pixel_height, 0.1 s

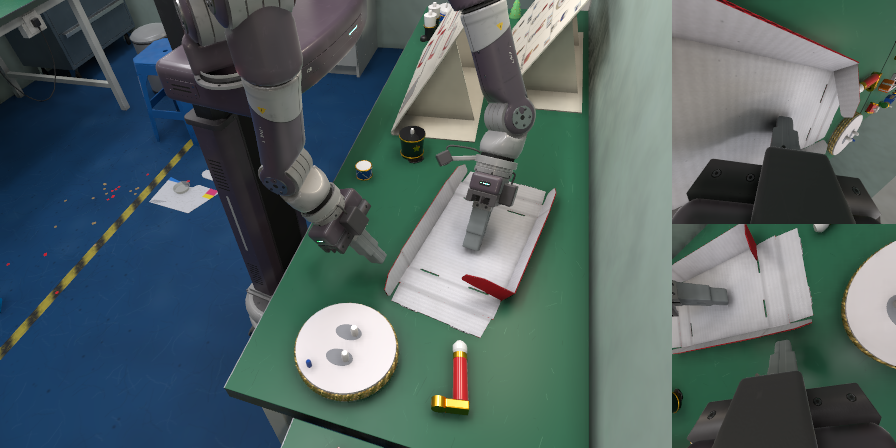R 0 614 527, 54 84 -8, -51 25 -83, 0. L 174 645 568, -30 79 -54, -39 -62 -68, 0. Base. Camera 661, -8 71 70, 99 11 0

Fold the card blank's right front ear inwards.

R385265027500500500501 L471244006501500500500 B500500500
